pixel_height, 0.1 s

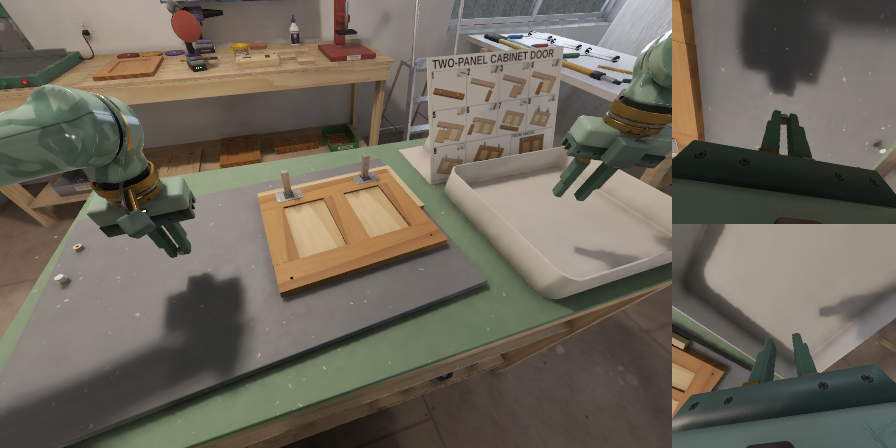R 426 282 349, 0 100 0, 95 0 -33, 24. L -269 333 259, 0 100 0, -94 0 -34, 11. Base. Head 0 47. Camera 416, 0 73 69, 100 0 0

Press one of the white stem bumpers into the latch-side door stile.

R571190134 L214252083500500499490 B500500500
